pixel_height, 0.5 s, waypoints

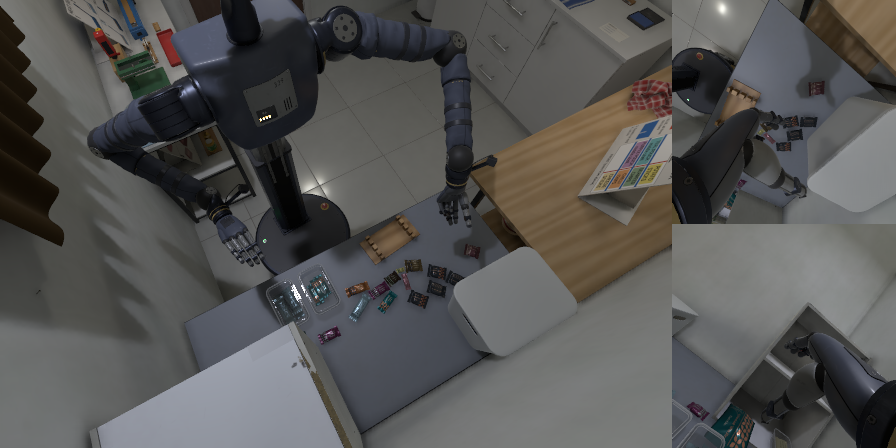R -263 938 329, 45 62 -64, 43 -78 -45, 96, tips 15 -12 123, 21 106 124, 4 106 125, -13 107 122, -28 104 102. L 361 1005 451, 19 49 -85, 11 -87 -48, 96, tips 15 10 123, 24 -104 125, 7 -104 125, -10 -40 66, -22 -39 60. Base. Camera 1274, -3 91 41, 100 3 0

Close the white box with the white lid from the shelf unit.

done
